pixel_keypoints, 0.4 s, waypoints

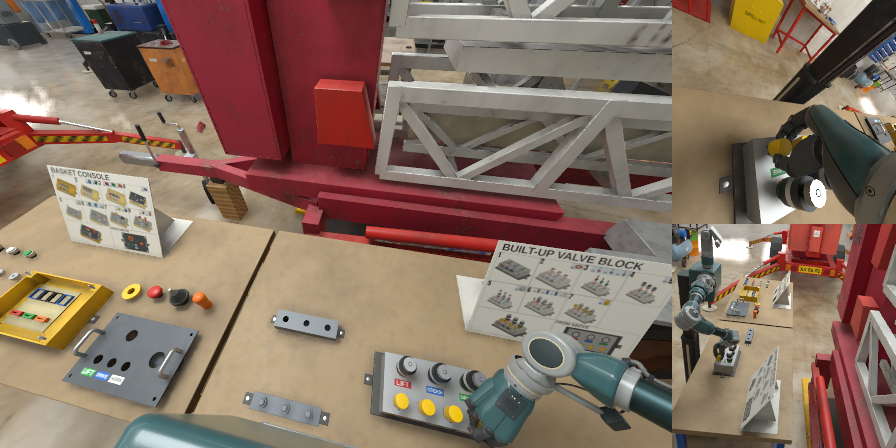R 310 414 474, 0 67 74, -72 52 -47, 20, tips 14 29 124, 23 64 125, 6 63 125, -10 43 56, -22 41 51. Base. Camera 733, 0 -66 -75

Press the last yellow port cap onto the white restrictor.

R675788518645782507640798522t503519494i498490497m500491496r500500500l500500500 B500500500
